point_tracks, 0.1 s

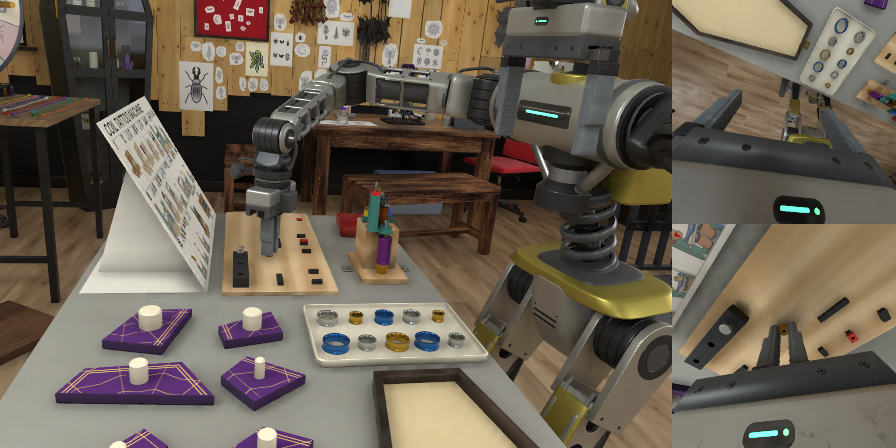R -124 44 1022, -7 95 30, 34 -26 90, 12. L 212 -94 562, -7 95 30, -35 -31 89, 110. Base. Camera 383, 7 -95 -30
0: (271.1, 184.1, 0.986)
1: (264.9, 248.8, 1.007)
2: (272.6, 243.7, 1.036)
10: (563.2, 7.6, 0.526)
11: (501.3, 122.8, 0.620)
12: (587.8, 142.8, 0.505)
base: (0.000, 0.000, 0.000)

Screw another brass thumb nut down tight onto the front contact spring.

0: (270.9, 184.1, 0.985)
1: (266.3, 247.9, 1.012)
2: (271.0, 244.7, 1.030)
